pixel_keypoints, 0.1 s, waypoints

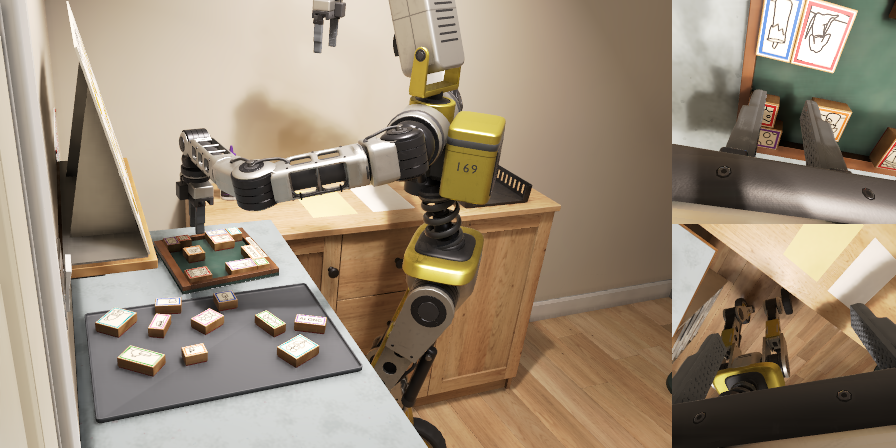R -29 -481 1750, -7 90 42, 31 -38 87, 110. L -334 3 1567, -7 90 42, 49 40 -78, 32. Base. Camera 756, 7 -90 -42

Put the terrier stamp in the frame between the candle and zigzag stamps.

R491163500 L360432498366511493356492504 B500500500
